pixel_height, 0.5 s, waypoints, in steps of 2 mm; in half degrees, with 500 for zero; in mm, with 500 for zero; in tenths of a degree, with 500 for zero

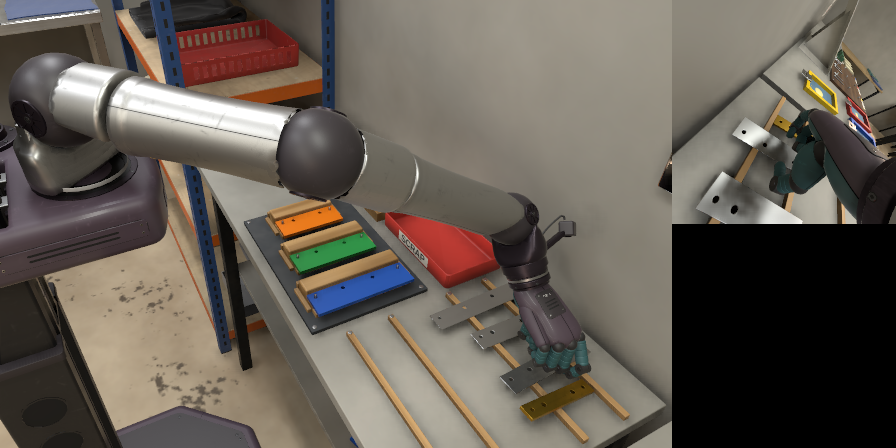R 326 686 543, 2 100 -3, 49 -3 -87, 26, tips 16 19 107, 16 75 107, 7 44 74, -10 40 66, -22 39 59. Base. Camera 1552, 0 61 79, 100 0 0

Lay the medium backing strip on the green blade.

R544367427500500500501t500500500i500500501m500500501r500501499l501500499
